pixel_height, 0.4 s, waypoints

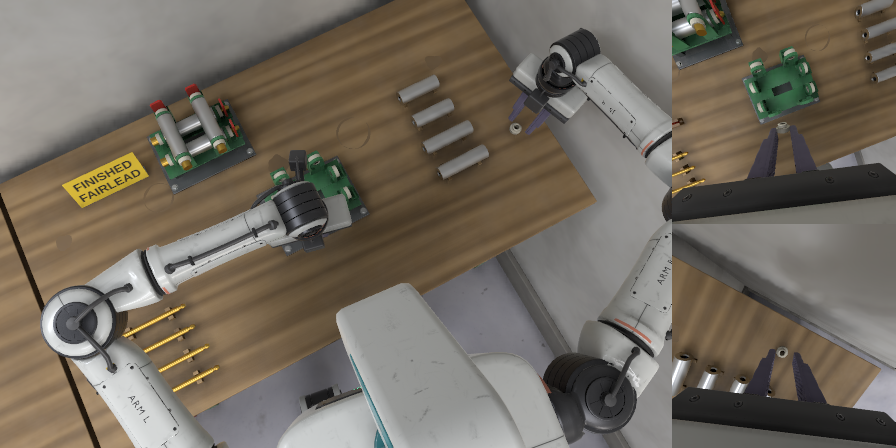R 379 1081 485, 0 100 0, 73 0 -68, 32. L -43 982 228, 3 99 11, 96 -6 26, 23. Base. Camera 1128, 0 97 24, 100 1 0

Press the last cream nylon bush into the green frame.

R522120044500500500500 L312235132488477503478 B500500500
